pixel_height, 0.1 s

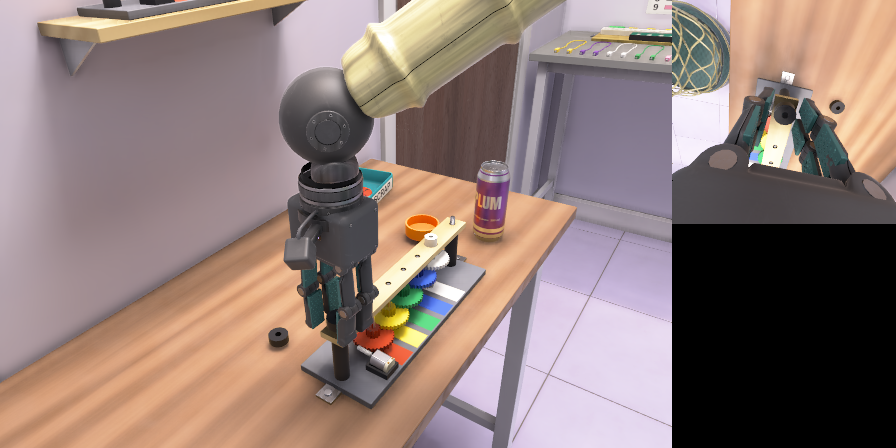R -19 379 453, -1 100 0, -75 -1 66, 35. Camera 488, -3 50 87, 100 6 0

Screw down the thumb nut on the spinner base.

R338312109500496499499
